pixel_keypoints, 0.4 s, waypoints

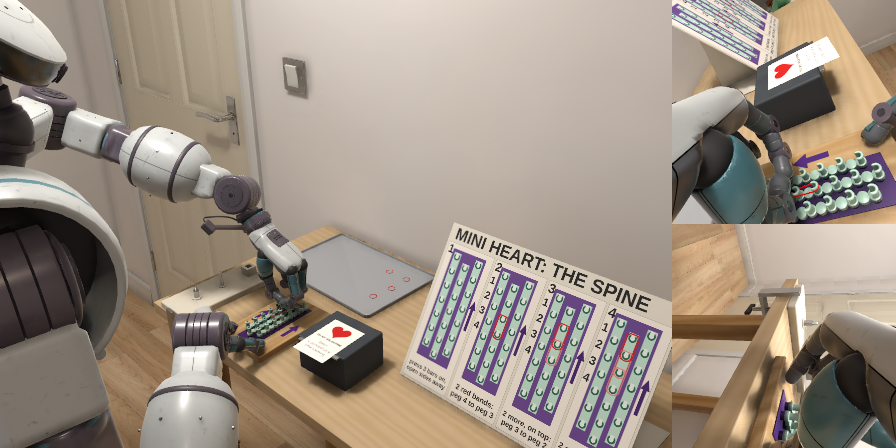R -189 227 1388, 56 28 78, -71 -34 62, 43, tips 13 16 152, 21 103 153, 8 55 93. L -104 168 1446, 6 93 36, -84 -15 52, 0, tips 24 -49 133, 31 -62 135, 9 -56 79. Camera 832, -5 -90 -44

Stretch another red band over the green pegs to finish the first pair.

R365662506414685509399670502t511502500i505495501m500500500 L444535499445613500454617498t501492496i498507495m500500501
